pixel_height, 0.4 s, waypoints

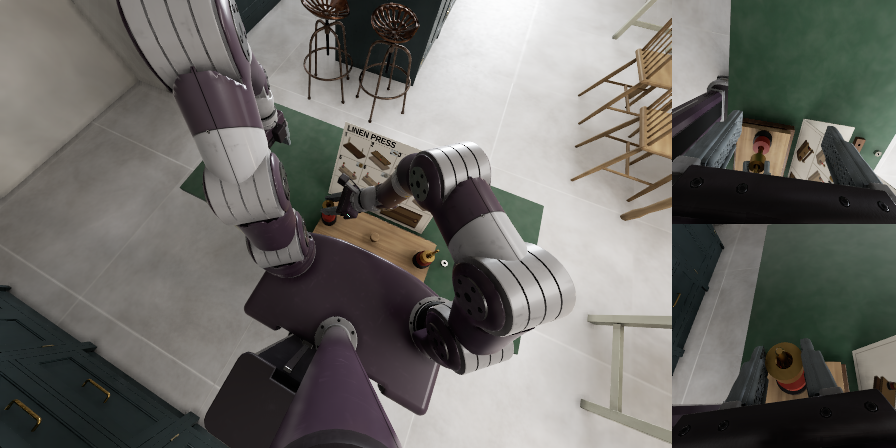R -27 682 332, -73 65 20, 28 1 96, 39. L -176 549 442, 0 100 0, 44 0 90, 92. Base. Camera 858, 0 93 36, 100 0 0

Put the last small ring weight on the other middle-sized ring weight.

R327205167501501500490 L276152309500500500500 B500500500
